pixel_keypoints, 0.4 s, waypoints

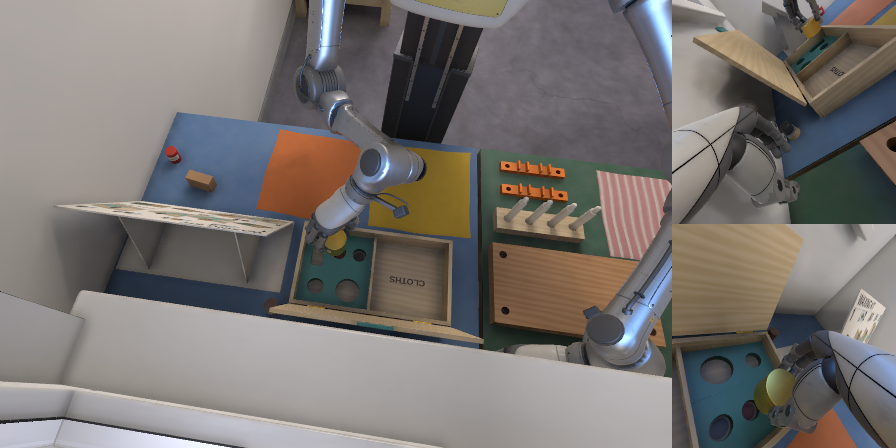R -2 32 871, -1 41 91, -88 43 -20, 48, tips 14 20 134, 25 84 135, 6 84 136, -11 77 131. L 353 297 800, -9 50 86, 100 6 7, 42, tips 14 -22 134, 25 -79 136, 6 -80 135, -11 -81 131. Base. Camera 926, 1 -42 -91

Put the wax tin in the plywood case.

R514546468522567469500580474t502534490i498478495m500485497r500500500 L698692500682711500651709500t500500500i500500500r500500500 B500500500
